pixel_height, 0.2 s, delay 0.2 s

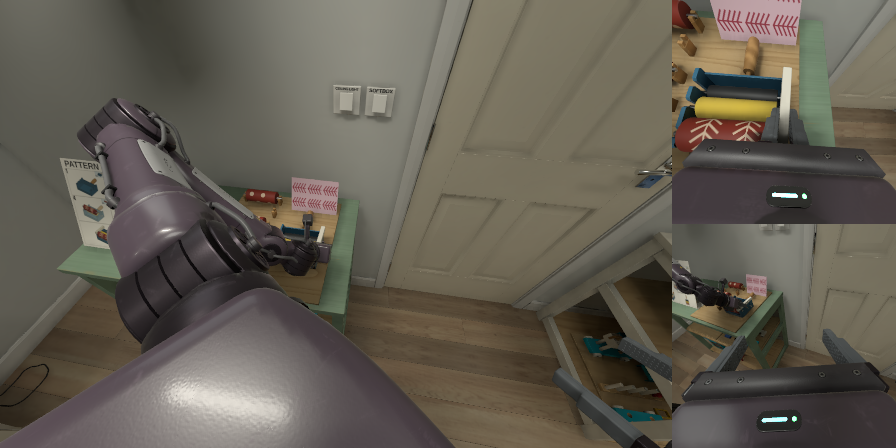R 336 347 69, -29 42 86, 95 2 31, 110. L -58 612 451, 13 71 69, 98 0 -19, 13. Base. Camera 690, 0 75 66, 100 0 0

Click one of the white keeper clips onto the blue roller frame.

R601365344500500500500 L317245078500500500515 B500500500
